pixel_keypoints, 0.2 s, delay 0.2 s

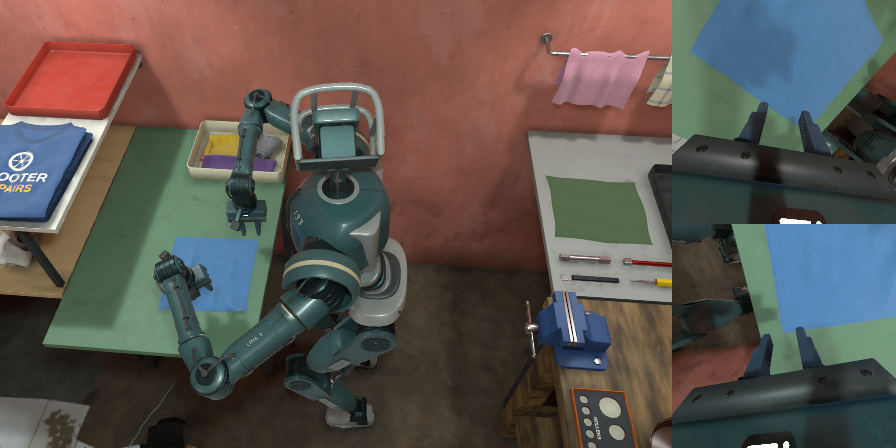R -258 21 1740, 1 61 79, -100 2 0, 34. L -381 190 1611, 15 36 92, 88 -47 4, 44. Base. Camera 2274, -1 -61 -79

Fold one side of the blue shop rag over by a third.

R409475502423512502405512502 L369566513392590507373596508 B500500500
